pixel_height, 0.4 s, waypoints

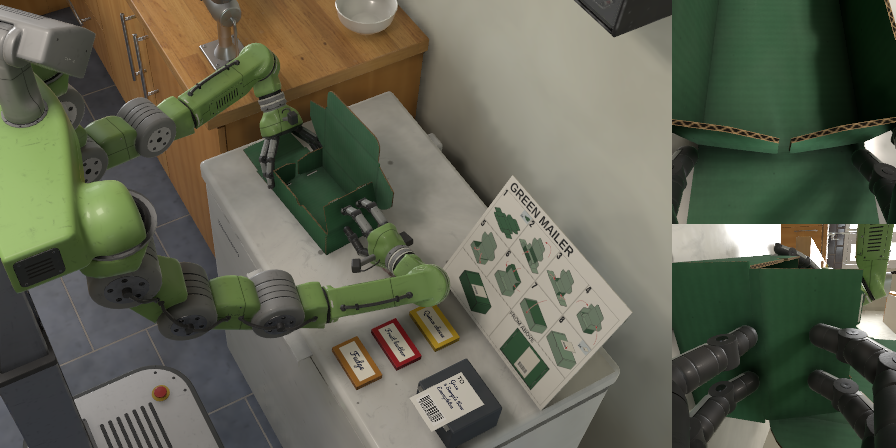R 74 1530 1213, -53 23 82, -13 -97 19, 34, tips 18 -25 147, 18 25 147, -18 25 147, -18 -27 147. L -50 1596 1401, 35 73 -59, -85 -2 -53, 126, tips 17 77 146, 18 -78 144, -18 -71 146, -18 59 146. Base. Camera 1623, 2 79 62, 100 -2 0

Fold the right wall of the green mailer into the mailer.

R350218085486499491498t500502499i500500499m500500499r500499501 L294176014502500498499t503502497i500505503m500499498r500500500
